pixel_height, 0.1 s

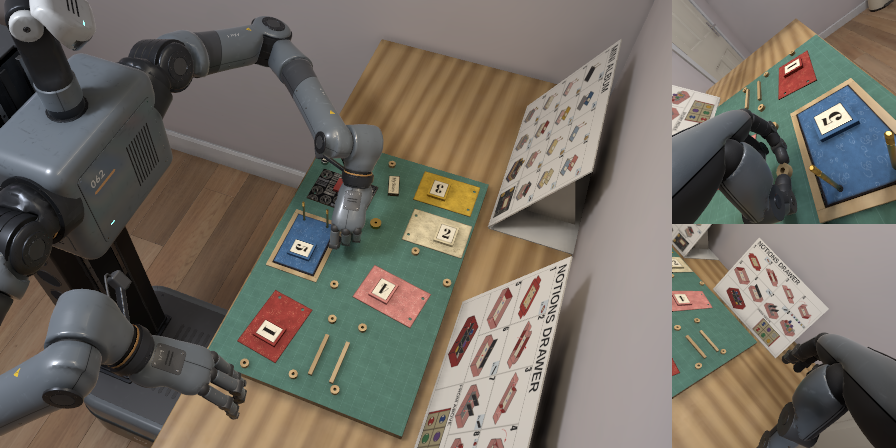R -197 901 367, 0 100 1, 99 1 -13, 96, tips 17 -13 122, 29 106 123, 6 107 125, -18 107 121. L 18 1159 805, 0 100 1, 19 -1 98, 3, tips 17 -31 107, 25 -58 108, 6 -44 66, -13 -41 58. Base. Camera 1205, 0 81 59, 100 0 0

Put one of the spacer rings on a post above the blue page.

R197383305t500500500 L337224075500500500497t501495498i500505498m500500498r500500500 B500500500
